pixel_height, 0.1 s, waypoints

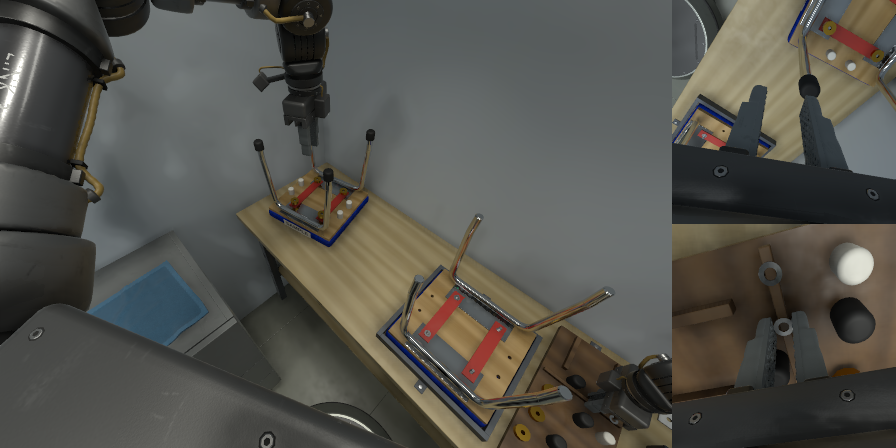R 583 720 85, 0 100 0, -73 0 -68, 15. L -58 343 525, 1 100 0, 34 0 94, 29. Base. Camera 753, 0 76 65, 100 0 0

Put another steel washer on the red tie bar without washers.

R599400048500498500497 L309144410501500501500 B500500500
